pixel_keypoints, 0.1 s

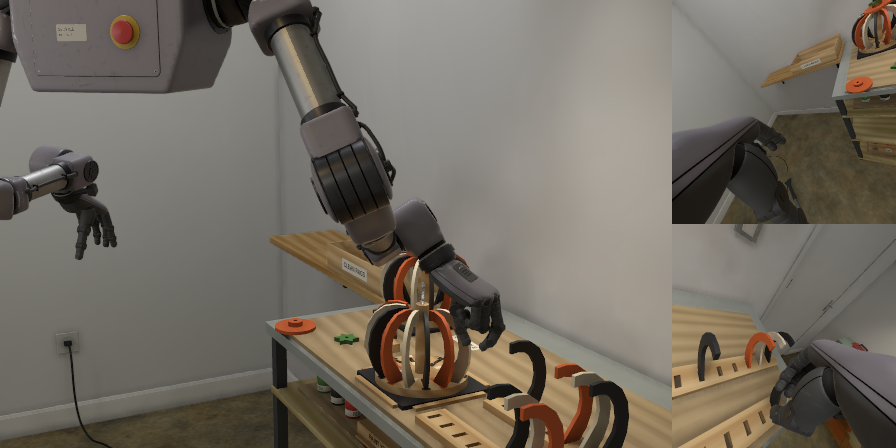R 234 193 1404, 4 98 20, 87 7 -50, 18, tips 15 30 124, 22 63 125, 5 63 125, -11 40 66, -27 38 59. L -523 52 1826, 1 98 21, -29 21 -93, 96, tips 15 12 123, 26 -105 124, 5 -106 125, -16 -106 122, -40 -102 103. Base. Camera 697, 0 -98 -21

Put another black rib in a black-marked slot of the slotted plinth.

R656586469647689471665696468t500500500i500500500m500500500r500500500l500500500 L256453500245543500274525500 B500500500
